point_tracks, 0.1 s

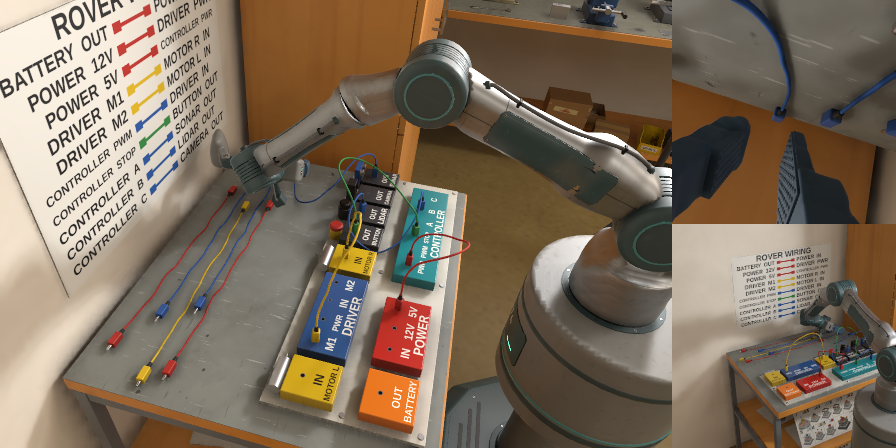R -110 -140 1192, 17 -15 97, -98 -16 15, 26. Base. Camera 726, 5 -76 -65
0: (274.2, 166.0, 1.075)
1: (298.2, 165.6, 1.189)
2: (279.6, 162.8, 1.196)
base: (0.000, 0.000, 0.000)

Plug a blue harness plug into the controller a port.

0: (273.1, 170.6, 1.081)
1: (296.7, 169.0, 1.194)
2: (278.1, 166.0, 1.201)
